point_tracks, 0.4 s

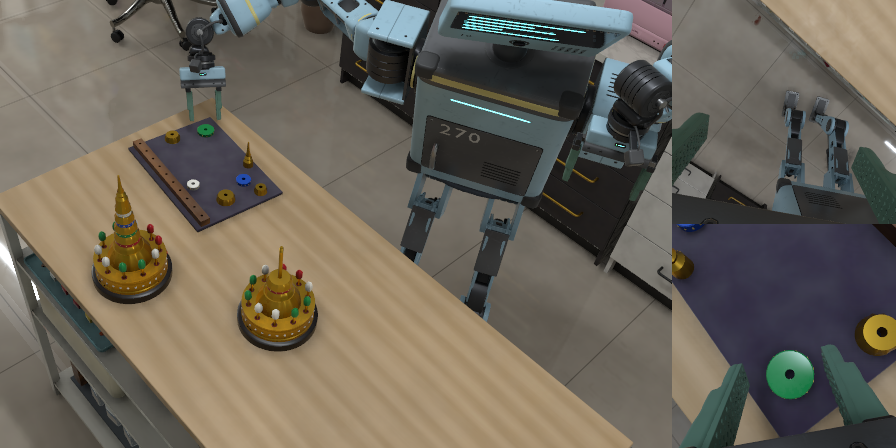R -334 -277 2015, 2 96 28, -98 8 -20, 57. L 476 -74 1418, -9 69 72, -94 -30 17, 110. Base. Camera 1356, 9 -69 -72
0: (201.0, 66.8, 1.981)
1: (219.3, 113.8, 2.023)
2: (188.9, 115.3, 2.008)
10: (623.6, 130.0, 1.332)
11: (564.2, 171.1, 1.429)
12: (636.3, 192.4, 1.407)
base: (0.000, 0.000, 0.000)

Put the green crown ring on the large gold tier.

0: (201.1, 73.8, 1.996)
1: (219.5, 120.2, 2.039)
2: (189.4, 121.9, 2.023)
10: (623.4, 130.0, 1.332)
11: (564.1, 171.1, 1.429)
12: (636.2, 192.3, 1.407)
